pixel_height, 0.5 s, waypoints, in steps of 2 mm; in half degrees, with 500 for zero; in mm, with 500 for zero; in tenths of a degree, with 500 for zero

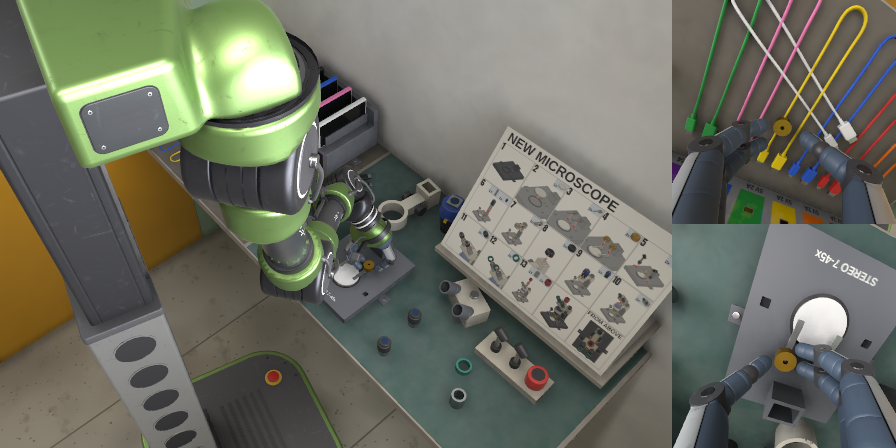R 70 1220 865, 0 100 0, -93 0 37, 25, tips 0 -22 145, 12 21 147, -12 21 147. L -323 1221 1331, 0 100 0, -90 0 44, 33, tips 0 26 146, 12 -24 146, -12 -25 147. Base. Camera 1991, 0 78 63, 100 0 0

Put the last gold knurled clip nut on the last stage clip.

R368263384501507500490t500505500i500495500m500494500 L218122385t500500500i500500500m500500500
